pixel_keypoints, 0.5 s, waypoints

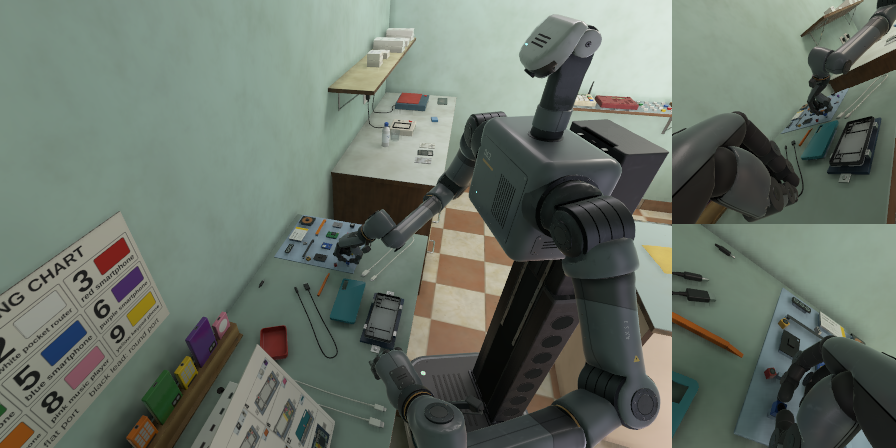R 43 132 1234, 3 80 60, -87 -28 41, 0, tips 17 34 107, 25 57 108, 6 44 72, -13 40 64. L 119 317 749, -8 47 88, 40 82 -40, 0, tips 16 -41 123, 24 -52 125, 6 -50 124, -13 -52 121. Base. Camera 1687, -3 -80 -60

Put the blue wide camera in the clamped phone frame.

R522524444t501506498i500494498m500500494r500500495 L568710500557728498551710502t500498499i500502499m500501500r500500500 B500500500
